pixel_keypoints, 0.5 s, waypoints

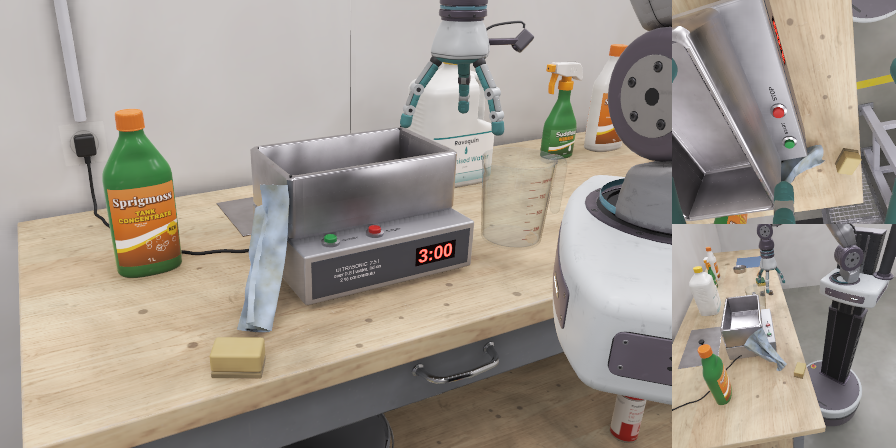R 161 -144 847, 1 92 40, -33 38 -86, 119, tips 0 -69 123, 59 34 123, -59 34 123. Camera 461, -1 -92 -40

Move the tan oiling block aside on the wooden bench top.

R598232473609356460575388490t500514499i488493499m512493499
